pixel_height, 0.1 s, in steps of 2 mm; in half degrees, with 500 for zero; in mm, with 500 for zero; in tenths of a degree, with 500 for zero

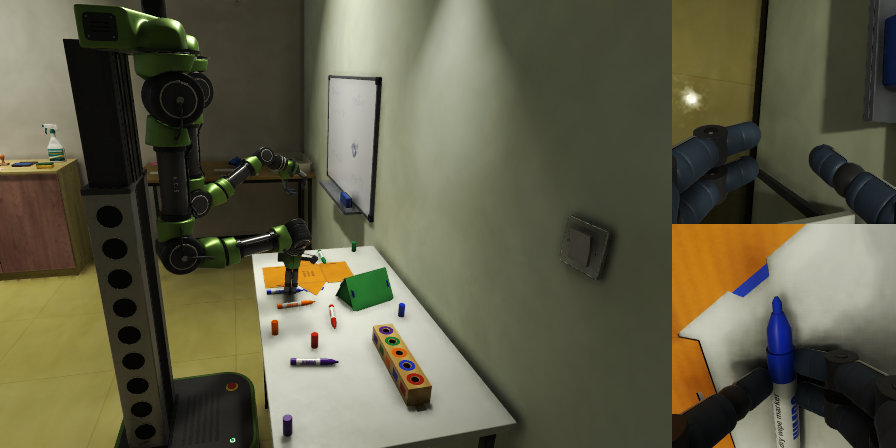R -140 681 1240, -10 99 -2, 19 0 -98, 10, tips 0 -14 144, 12 13 145, -12 12 146. L -152 478 1765, 31 84 44, 88 -43 19, 29, tips 0 24 145, 12 -22 146, -12 -22 146. Base. Camera 1458, 1 34 94, 100 -3 0

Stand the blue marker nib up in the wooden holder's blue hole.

R289283398501500497490t500517492i500487495m500485494 L297188490500500500501t500500501i500500500m500500500 B500500500
